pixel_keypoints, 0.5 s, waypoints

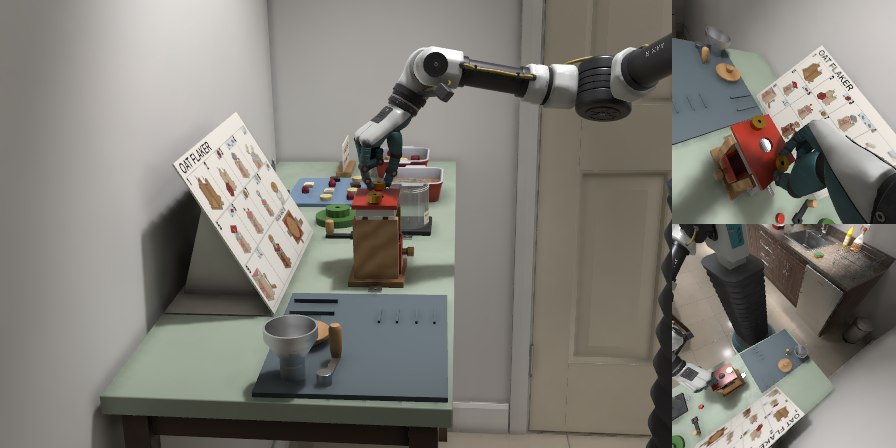R 81 -78 1606, 4 95 32, -92 16 -35, 8, tips 13 32 124, 16 66 125, 7 44 64, -10 41 57, -21 41 52. Base. Camera 609, -4 -95 -32

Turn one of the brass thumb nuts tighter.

R541339501547435497537435503t506512497i501490497m500501498r500503498l500500499 B500500500
